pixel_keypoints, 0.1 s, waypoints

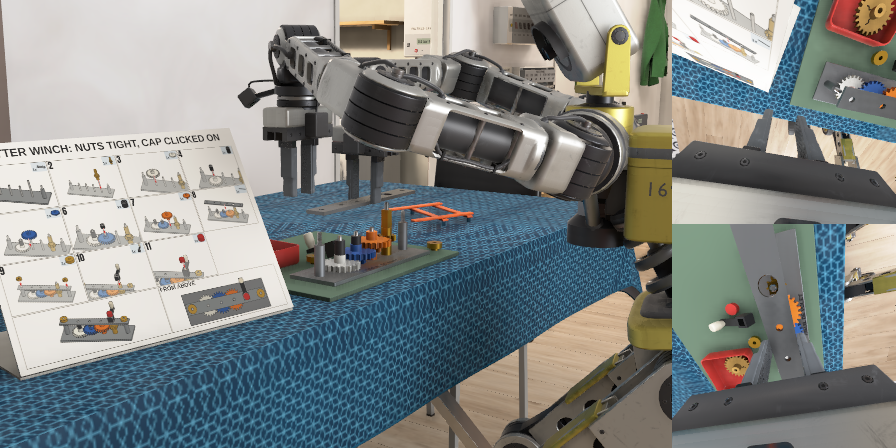R 50 -50 1519, 0 98 19, 81 11 -57, 36. L -56 -56 1302, 0 98 18, 59 -15 79, 32. Base. Camera 367, 0 -98 -19

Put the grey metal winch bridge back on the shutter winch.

R528354498522456492532457505 L462324500473441500452446500 B500500500
